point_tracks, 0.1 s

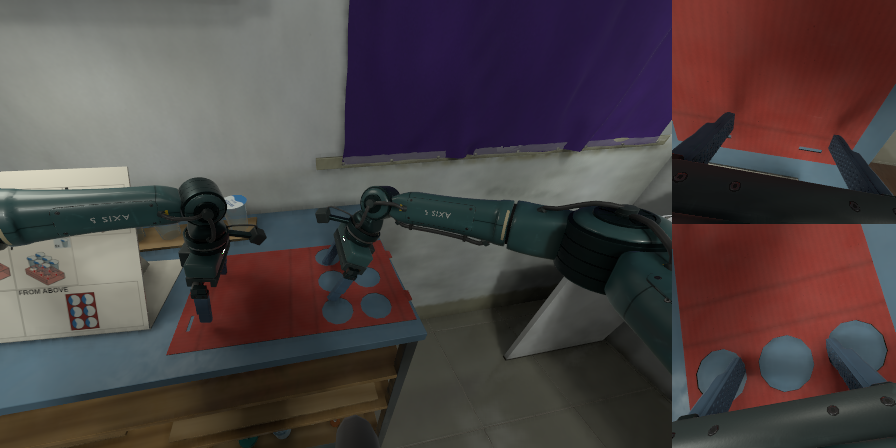R -12 118 572, -46 76 46, -15 -58 80, 95. L -246 135 516, -17 82 55, 12 57 -81, 110. Base. Camera 1206, 0 -81 -59
0: (356.6, 236.3, 0.516)
1: (333.6, 296.4, 0.526)
2: (326.7, 258.0, 0.618)
10: (207.3, 243.9, 0.450)
11: (204.1, 317.8, 0.464)
12: (221.2, 266.9, 0.569)
base: (0.000, 0.000, 0.000)

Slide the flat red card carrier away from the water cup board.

0: (367.2, 236.7, 0.514)
1: (343.6, 295.5, 0.527)
2: (335.7, 259.6, 0.612)
10: (207.4, 243.8, 0.450)
11: (204.1, 317.6, 0.464)
12: (221.2, 266.8, 0.569)
